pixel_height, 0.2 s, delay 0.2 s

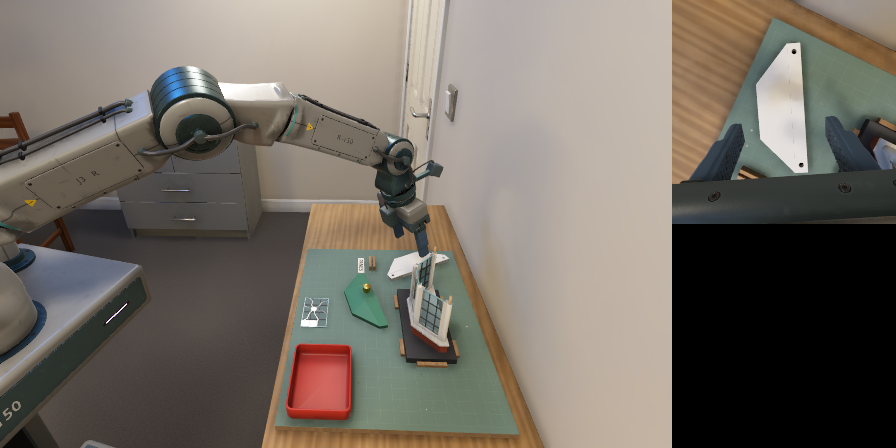R 158 470 726, 28 95 15, 47 0 -88, 76. Camera 554, 0 51 86, 100 1 0

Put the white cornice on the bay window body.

R409245069500502500500
